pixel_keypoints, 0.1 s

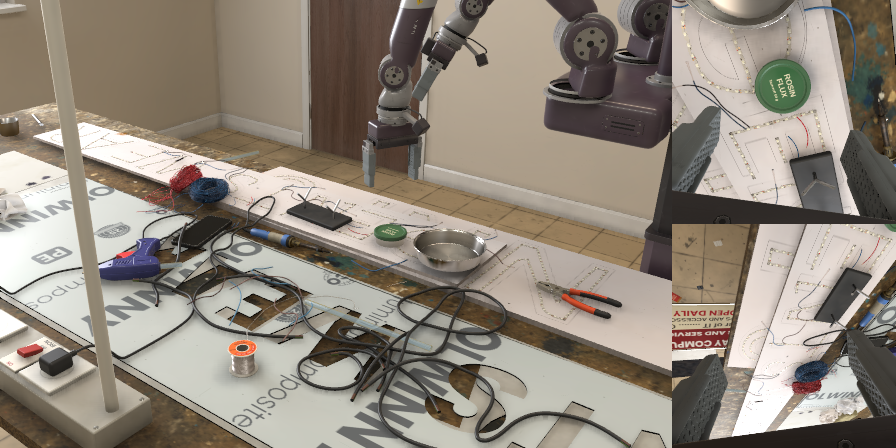R 197 -313 1739, -47 81 36, -16 32 -93, 94. L 118 -101 1574, 0 91 42, -91 17 -37, 94. Camera 743, 0 -91 -42

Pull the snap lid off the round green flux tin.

R606236496574294494575307493 L556346500530433500577422500
